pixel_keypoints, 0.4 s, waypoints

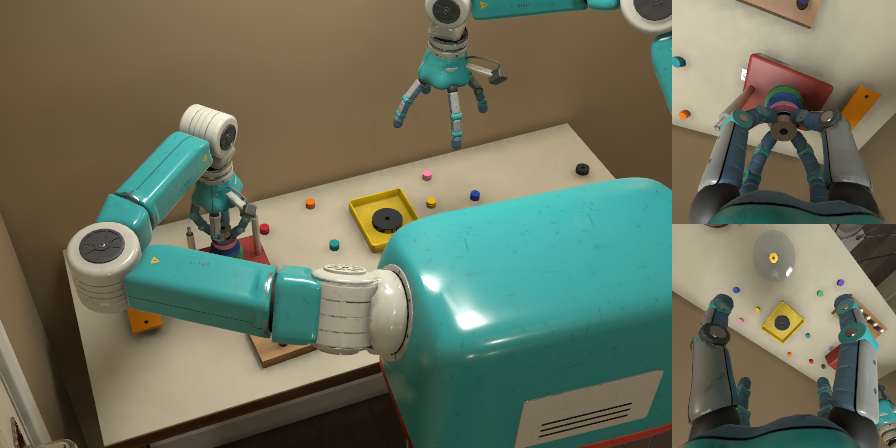R 171 -179 1478, 0 70 71, -97 19 -18, 126, tips 0 -73 123, 72 0 123, 0 72 123, -72 0 123. L -190 9 1526, 1 70 71, -7 71 -70, 25, tips 0 19 123, 19 0 123, 0 -19 123, -19 0 122. Base. Camera 1230, 0 -70 -71

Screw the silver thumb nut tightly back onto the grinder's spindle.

R609243500 L379427500396517501377495498t500503500i502500500m500497500r497500500 B500500500
